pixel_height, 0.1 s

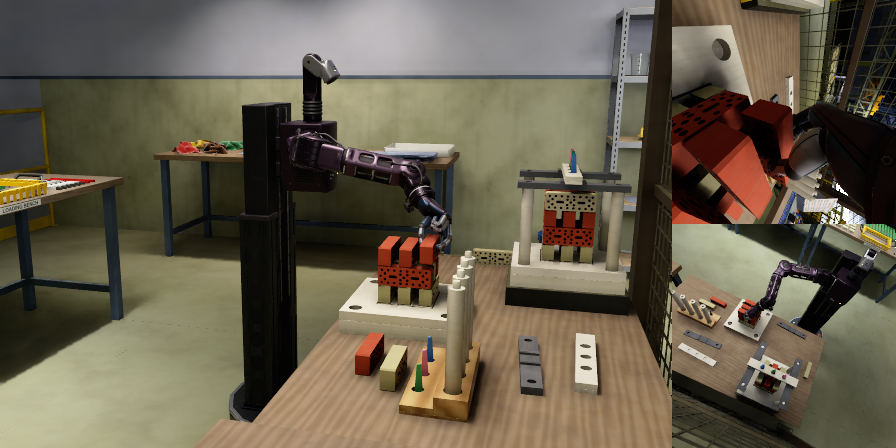R 228 394 1597, -32 69 -65, 94 19 -26, 25, tips 12 20 104, 20 59 106, 5 57 106, -8 36 47, -18 35 43. Base. Camera 586, 0 21 98, 100 0 0

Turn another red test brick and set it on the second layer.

R430248182500501499485t503526491i498485496m499486495r500500500l501499501
